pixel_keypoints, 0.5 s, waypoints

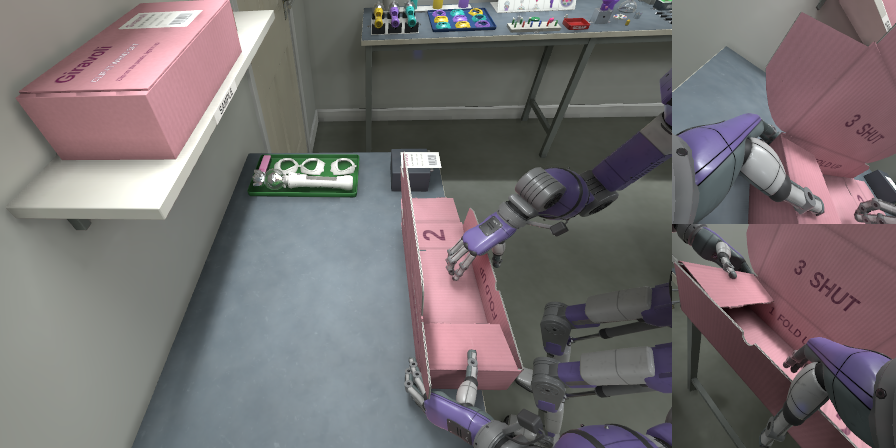R 325 103 844, 5 72 69, -97 21 -15, 93, tips 15 -7 124, 21 100 126, 4 101 126, -13 96 122. L 196 261 674, 14 -45 88, 97 -12 -22, 92, tips 35 8 123, 21 -99 126, 4 -99 125, -13 -100 122. Base. Camera 1552, -6 -68 -73

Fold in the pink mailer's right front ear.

R620442636646505569599517588t500491496i500510496m500510498r500515498 L613800511633708512575712507t480499501i500499500m500499500r500499500 B500500500
